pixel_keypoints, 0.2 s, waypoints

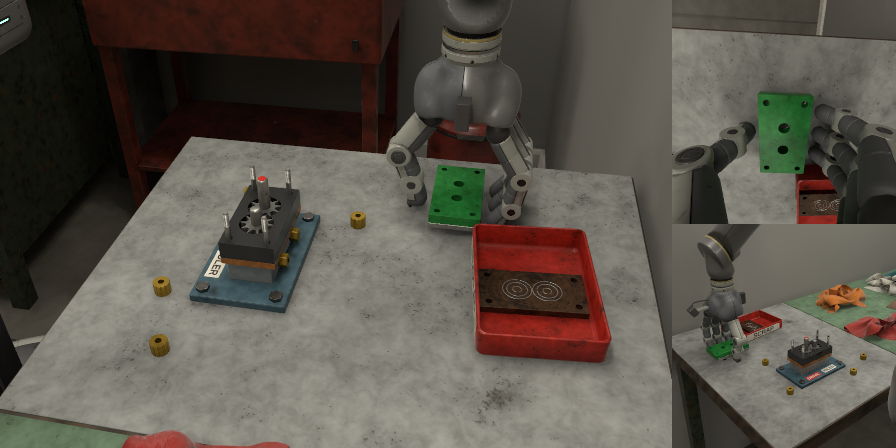R 145 -36 851, 3 80 60, 98 11 -19, 72, tips 0 -49 176, 30 46 178, 0 46 178, -30 46 178. Base. Camera 512, -3 -80 -60

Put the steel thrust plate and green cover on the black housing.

R628319501586449500655461502t500505500i500495500m500495500r500495500 B500500500
